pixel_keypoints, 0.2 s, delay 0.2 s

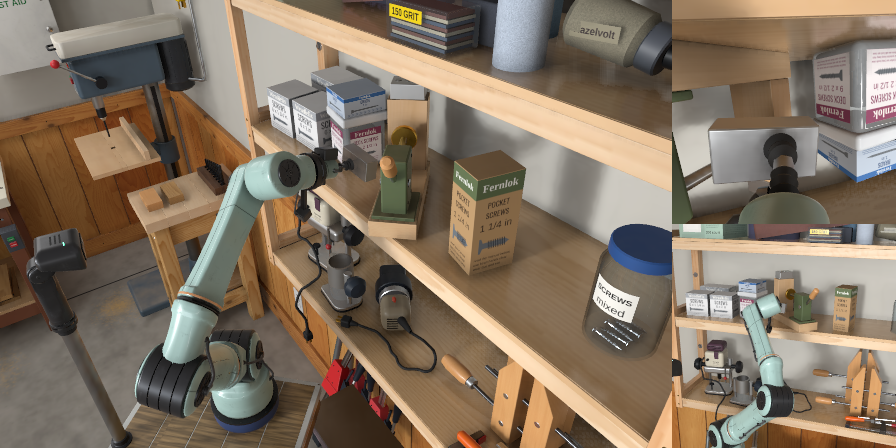R 29 -118 1087, 68 -17 71, -73 -23 65, 0. Camera 2136, -7 -82 -56

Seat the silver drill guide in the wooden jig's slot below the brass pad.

R491427514534414514526414514
